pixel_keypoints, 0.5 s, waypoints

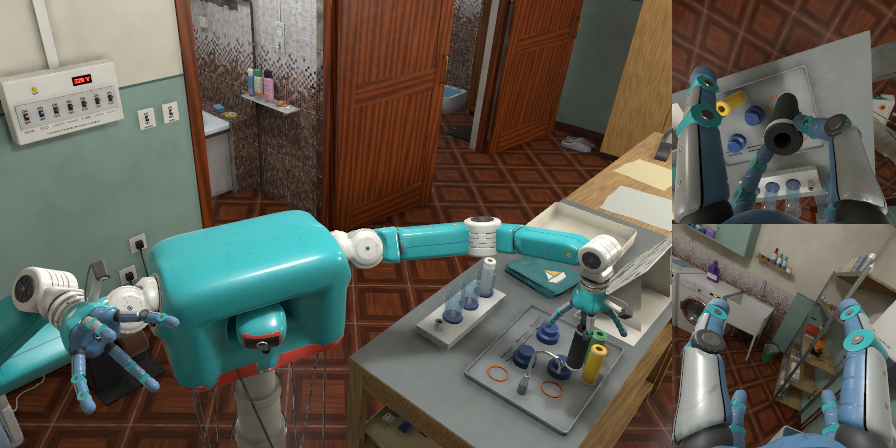R -275 186 741, 79 39 -47, -60 65 -46, 126, tips 0 -73 123, 72 0 123, 0 72 123, -72 0 123. L 588 249 1301, 8 86 50, -27 50 -82, 31, tips 0 22 123, 83 0 119, 0 -23 123, -81 0 119. Base. Camera 1996, 2 -85 -52

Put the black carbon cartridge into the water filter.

R246640501336643501253768501m500500500 L736555534730622538728608528t500483492i496500501m500523488r505500502 B500500500
